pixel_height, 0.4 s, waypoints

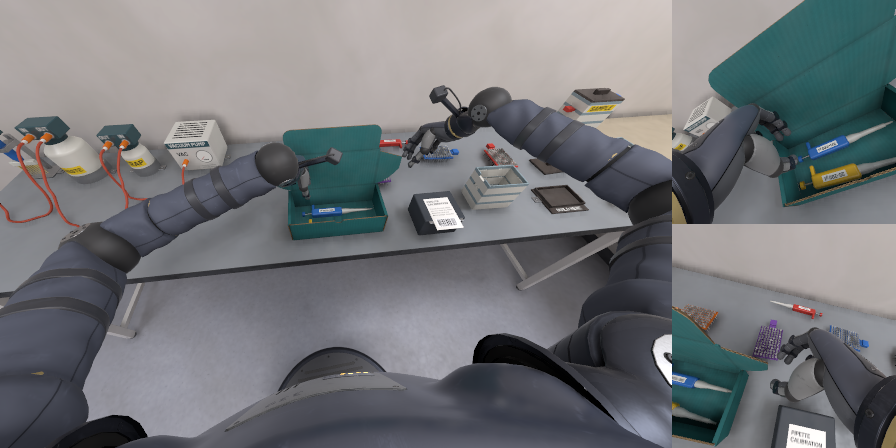R 215 413 536, -43 90 -13, 2 15 99, 33, tips 15 23 125, 24 71 126, 6 71 125, -10 40 66, -21 39 59. L -82 435 437, 12 99 11, 18 8 -98, 32, tips 16 -23 125, 23 -70 125, 6 -70 125, -10 -40 65, -21 -39 60. Base. Camera 584, 0 81 59, 100 0 0

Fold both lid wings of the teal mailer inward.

R409157171500500500501t500500500i500500500m500500500r500500500l501500499 L255181168484491466500t500501500i500500500m500500500r501500500l500500500 B500500500
